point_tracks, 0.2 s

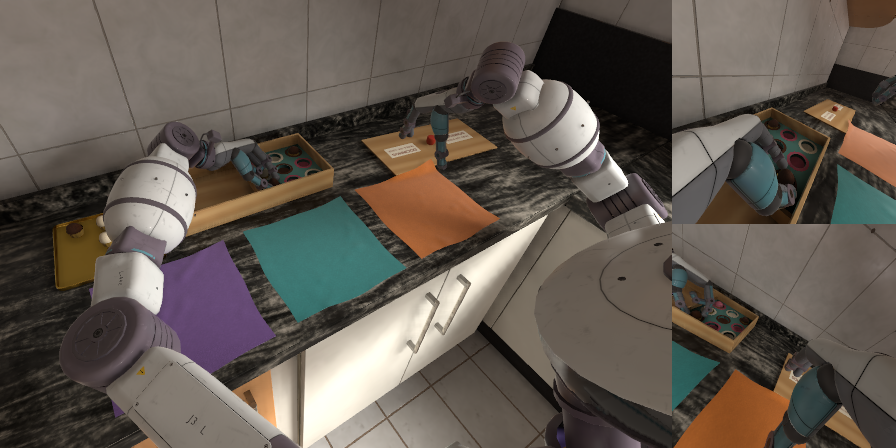R 212 -189 921, -7 72 70, -47 -64 61, 119, tips 21 -14 152, 30 130 154, 6 130 155. L -169 -114 980, 64 62 45, -16 68 -71, 15, tips 21 -32 153, 23 -81 155, 9 -54 90. Base. Camera 662, 7 -72 -70
0: (434.7, 98.7, 0.838)
1: (440.6, 160.6, 0.879)
2: (405.4, 131.2, 0.963)
3: (0.021, -0.014, 0.152)
4: (0.030, 0.130, 0.154)
5: (0.006, 0.130, 0.155)
10: (234.1, 146.0, 0.926)
11: (267.6, 183.1, 0.967)
12: (271.5, 175.0, 0.992)
13: (0.021, -0.032, 0.153)
14: (0.023, -0.081, 0.155)
15: (0.009, -0.054, 0.090)
base: (0.000, 0.000, 0.000)

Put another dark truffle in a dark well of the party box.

0: (434.6, 98.7, 0.838)
1: (440.5, 160.6, 0.879)
2: (405.4, 131.2, 0.964)
10: (234.2, 146.1, 0.927)
11: (267.6, 183.2, 0.968)
12: (271.5, 175.2, 0.992)
13: (0.021, -0.031, 0.153)
14: (0.023, -0.082, 0.155)
